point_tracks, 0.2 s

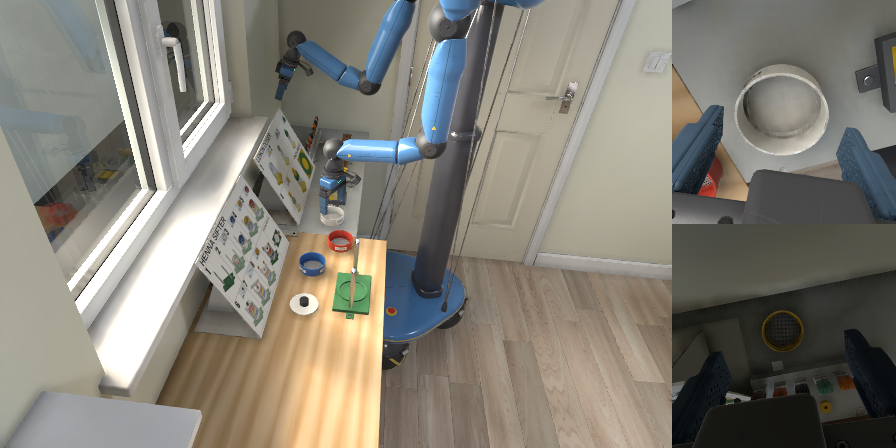R -226 -550 1983, -33 69 64, 12 -64 76, 94. L -13 -72 1741, -4 79 61, 60 -47 65, 94. Base. Camera 1076, 4 -79 -61
0: (288.3, 64.2, 1.906)
1: (277.5, 96.4, 1.940)
2: (283.3, 84.5, 2.026)
10: (332.5, 175.0, 1.668)
11: (340.6, 196.3, 1.778)
12: (321.8, 210.2, 1.704)
base: (0.000, 0.000, 0.000)

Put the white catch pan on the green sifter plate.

10: (332.4, 177.4, 1.673)
11: (340.5, 198.5, 1.783)
12: (321.7, 212.5, 1.709)
